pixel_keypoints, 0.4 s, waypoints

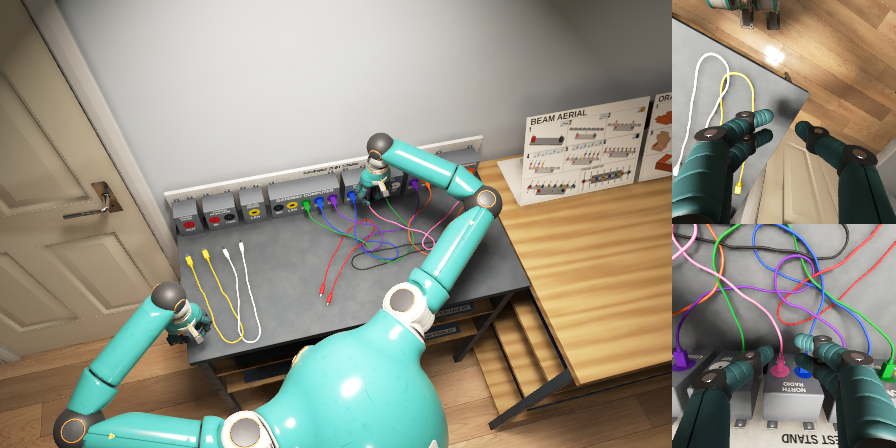R 109 -79 1523, -3 52 85, -93 29 -21, 21, tips 0 -19 145, 12 18 147, -12 19 146. L -366 281 1296, -2 52 85, -78 53 -34, 22, tips 0 20 145, 12 -19 147, -12 -19 147. Base. Camera 1384, 2 -53 -85

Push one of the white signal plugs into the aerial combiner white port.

R499436492505468494490475492t500500500i500500500m500500500 L365623545370655543380644540t500501500i500500499m500500499 B500500500
